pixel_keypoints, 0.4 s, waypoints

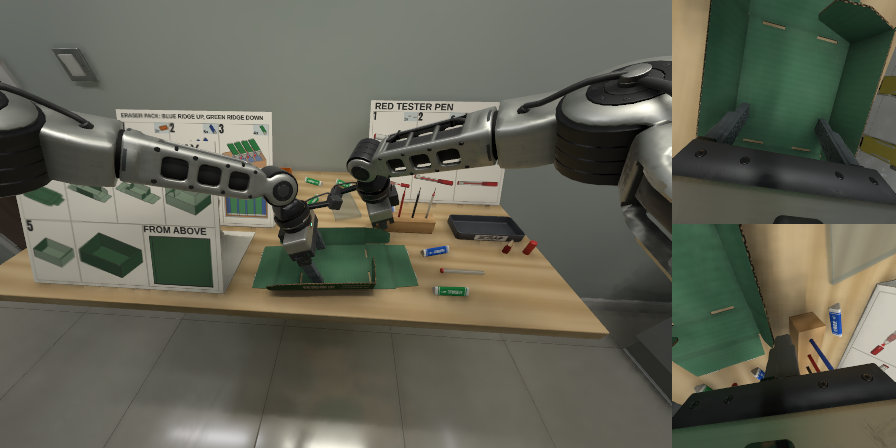R 119 0 570, 30 55 78, -9 -79 60, 0. L -39 85 516, 31 73 61, 0 64 -77, 92. Base. Head 0 40. Camera 413, 0 -77 -64

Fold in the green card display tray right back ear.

R540464506546527471543504514 L462504515481587521483534508 B500500500
